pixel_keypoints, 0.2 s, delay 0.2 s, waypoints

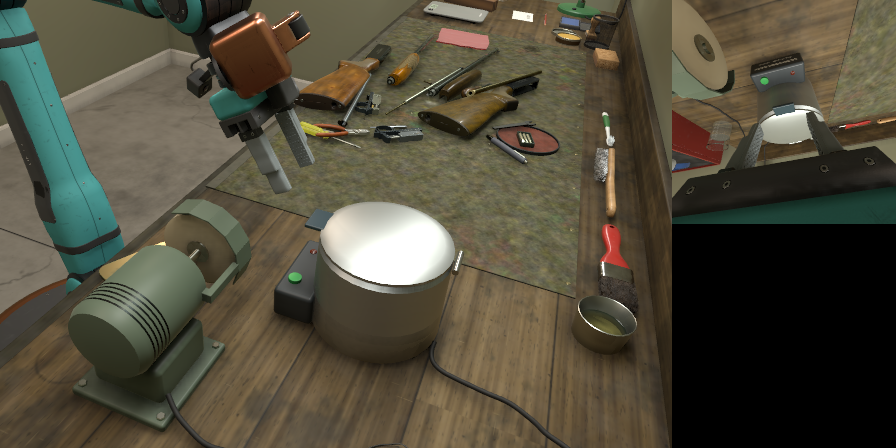R -53 -67 677, 40 83 38, 35 -53 77, 61. Camera 540, 9 -81 -58

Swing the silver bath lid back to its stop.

R423320523453475524478431517
